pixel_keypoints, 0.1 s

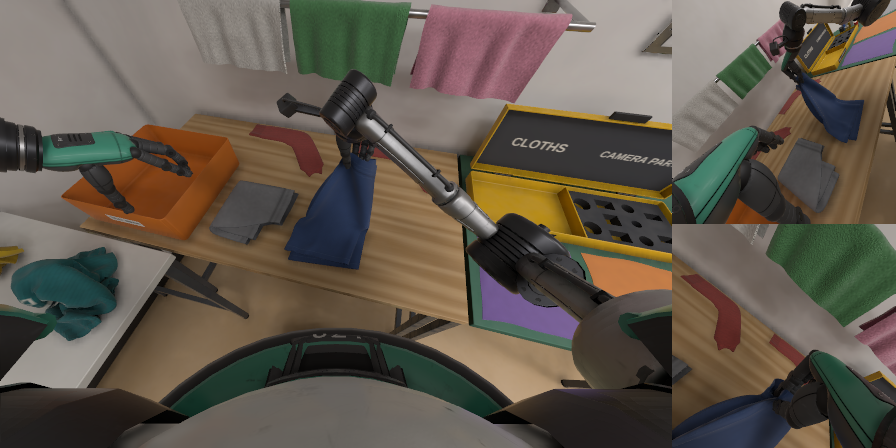R 30 -152 527, 1 52 86, 25 -83 50, 0, tips 14 34 125, 19 49 125, 4 49 126, -12 47 121, -28 49 109. L -332 -66 415, 13 44 89, -75 63 -20, 96, tips 15 12 123, 21 -105 124, 4 -106 125, -13 -107 122, -28 -104 102. Base. Head 0 54. Camera 575, 0 -54 -84

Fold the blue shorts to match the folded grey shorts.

R513321459511402467513393468t503523491i500485494m500492496r500500500l500500500 L249370500t500500500i500499500m500499500r500500500l500500500 B500500500
